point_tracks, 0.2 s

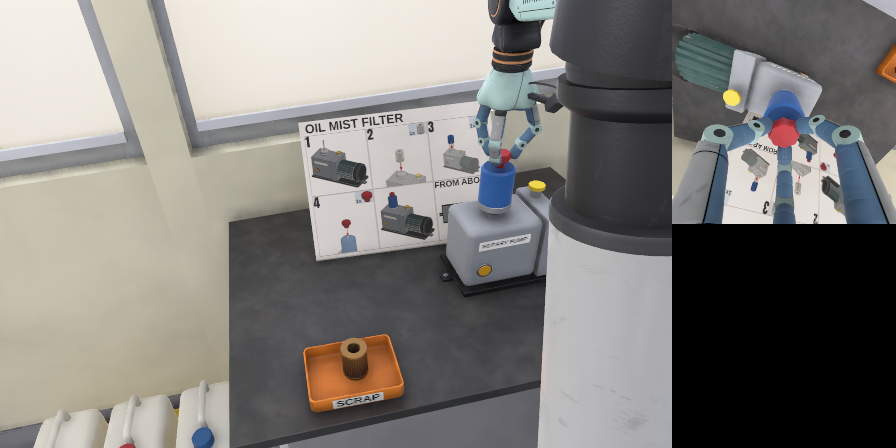R 287 -125 836, 8 82 57, -100 8 3, 29, tips 0 -23 146, 20 12 146, -18 12 146. Base. Camera 1408, -8 -82 -57
0: (507.8, 84.1, 0.767)
1: (513.6, 150.4, 0.835)
2: (485.3, 152.8, 0.837)
3: (0.000, -0.023, 0.146)
4: (0.020, 0.012, 0.146)
5: (-0.018, 0.012, 0.146)
base: (0.000, 0.000, 0.000)

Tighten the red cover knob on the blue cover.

0: (507.4, 83.7, 0.766)
1: (509.3, 152.7, 0.827)
2: (489.1, 150.0, 0.841)
3: (0.000, 0.007, 0.129)
4: (-0.015, -0.009, 0.119)
5: (0.015, -0.009, 0.120)
